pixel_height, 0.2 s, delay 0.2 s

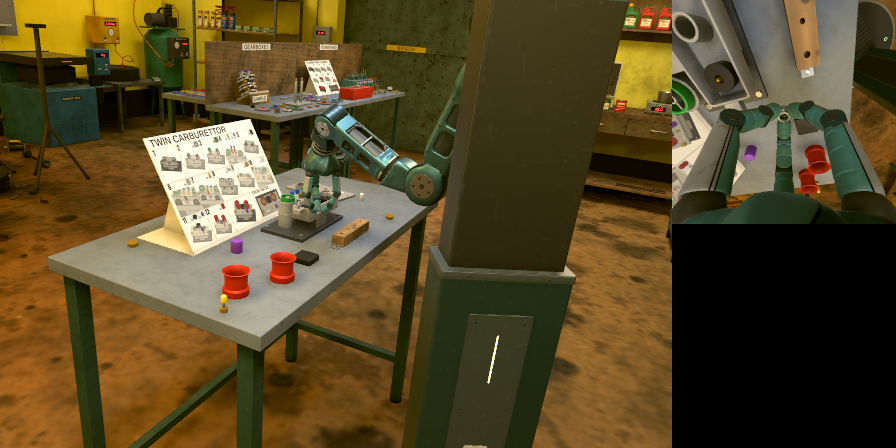R -14 437 1298, 0 100 0, 30 0 -96, 10, tips 0 -13 152, 11 6 152, -12 7 152. Base. Camera 545, 2 35 94, 100 -7 0

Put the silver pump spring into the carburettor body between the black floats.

R317192120500501500490t500508496i490492494m509491494 B500500500
